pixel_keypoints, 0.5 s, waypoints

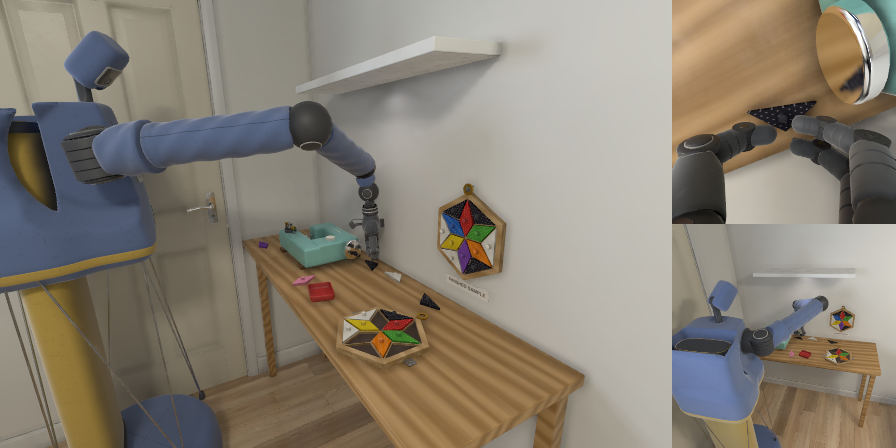R 149 130 1358, 10 95 29, 3 -30 95, 16, tips 0 -20 159, 15 18 160, -15 18 160. Base. Camera 1355, -4 -96 -27

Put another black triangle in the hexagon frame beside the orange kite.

R534514504537560500536553508t500499500i500500500m500500500 B500500500
